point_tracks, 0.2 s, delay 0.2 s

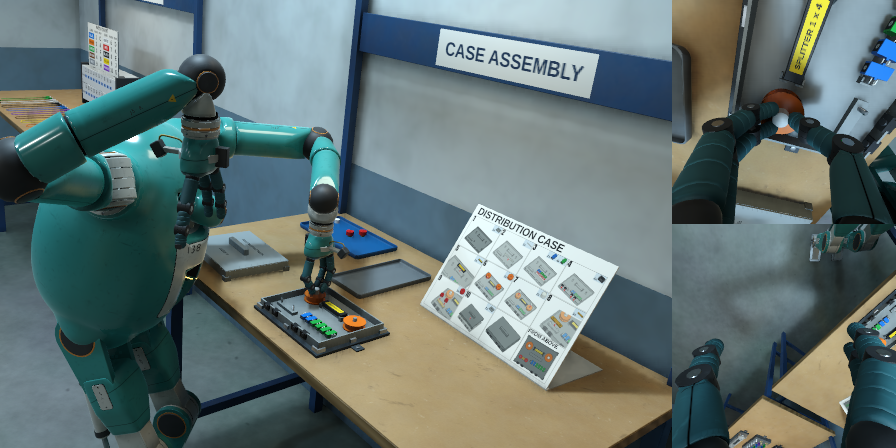R -223 -1 1100, -9 93 34, 19 -32 93, 126, tips 0 -75 146, 12 74 147, -12 74 147. L -51 158 1683, -10 93 34, -60 22 -77, 9, tips 0 12 145, 12 -14 146, -12 -14 146. Base. Camera 780, 9 -93 -34
0: (199.3, 151.0, 1.058)
1: (180.0, 238.0, 1.032)
2: (213.9, 208.8, 1.168)
3: (0.000, -0.075, 0.146)
4: (0.012, 0.074, 0.147)
5: (-0.012, 0.074, 0.147)
10: (318.7, 242.0, 1.642)
11: (310.9, 288.2, 1.672)
12: (318.2, 284.8, 1.694)
13: (0.000, 0.012, 0.145)
14: (0.012, -0.014, 0.146)
15: (-0.012, -0.014, 0.146)
base: (0.000, 0.000, 0.000)

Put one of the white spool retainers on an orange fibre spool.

0: (199.5, 150.8, 1.059)
1: (180.2, 237.8, 1.032)
2: (214.0, 208.7, 1.168)
10: (318.8, 241.6, 1.641)
11: (310.4, 288.0, 1.670)
12: (318.7, 284.2, 1.695)
13: (0.000, 0.015, 0.145)
14: (0.012, -0.016, 0.146)
15: (-0.012, -0.017, 0.146)
